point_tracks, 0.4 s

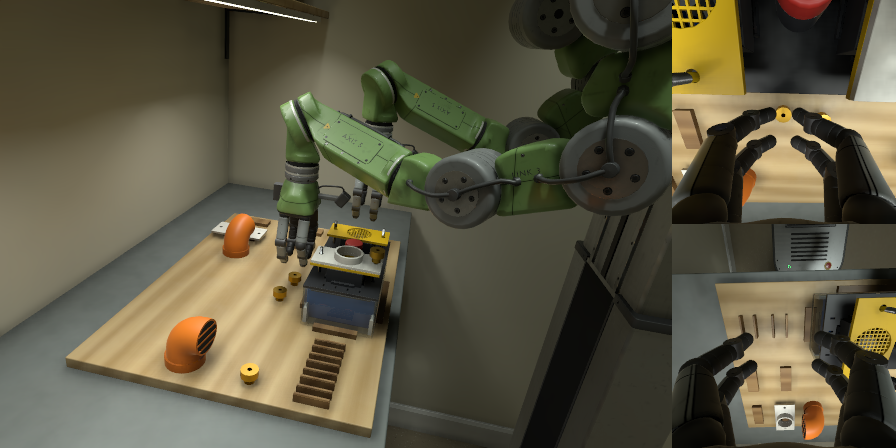R 68 -37 966, -10 92 38, -19 35 -92, 67, tips 18 -42 146, 18 42 146, -18 42 146, -18 -41 147. L -75 57 852, -9 92 38, -19 35 -91, 17, tips 19 16 147, 18 -16 147, -18 -16 147, -18 16 147. Base. Camera 473, 10 -92 -39
0: (374.0, 151.0, 0.921)
1: (369.0, 199.4, 1.006)
2: (363.8, 212.3, 0.926)
3: (0.018, -0.042, 0.146)
4: (0.018, 0.042, 0.146)
5: (-0.018, 0.042, 0.146)
6: (-0.018, -0.041, 0.147)
10: (299.4, 193.2, 0.807)
11: (292.6, 257.1, 0.835)
12: (297.9, 249.0, 0.869)
13: (0.019, 0.016, 0.147)
14: (0.018, -0.016, 0.147)
15: (-0.018, -0.016, 0.147)
16: (-0.018, 0.016, 0.147)
base: (0.000, 0.000, 0.000)

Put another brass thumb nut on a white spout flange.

0: (374.6, 151.4, 0.939)
1: (369.7, 198.9, 1.025)
2: (364.7, 211.7, 0.944)
4: (0.018, 0.041, 0.146)
5: (-0.018, 0.041, 0.146)
6: (-0.018, -0.042, 0.147)
10: (298.6, 204.1, 0.813)
11: (291.5, 266.8, 0.843)
12: (296.8, 258.3, 0.877)
13: (0.019, 0.017, 0.147)
15: (-0.018, -0.017, 0.147)
